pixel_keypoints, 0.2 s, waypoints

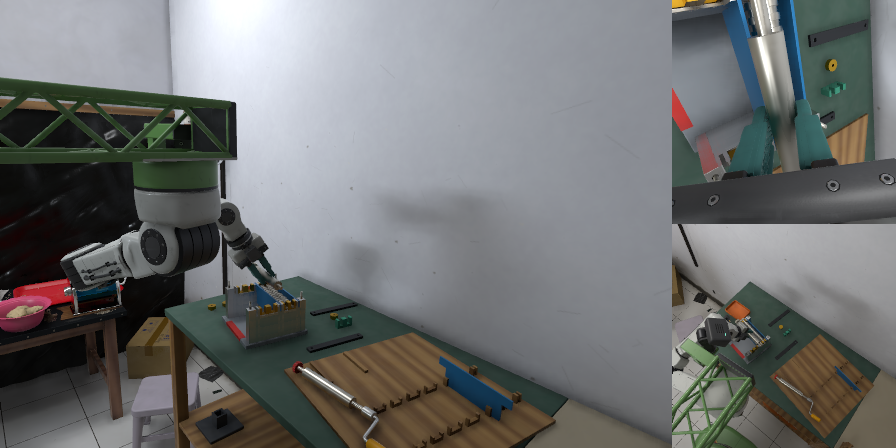R -203 150 1168, 42 78 45, 73 -59 34, 24. Base. Camera 569, 4 -98 -21

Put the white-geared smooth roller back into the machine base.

R397535501423578511427570503 B500500500
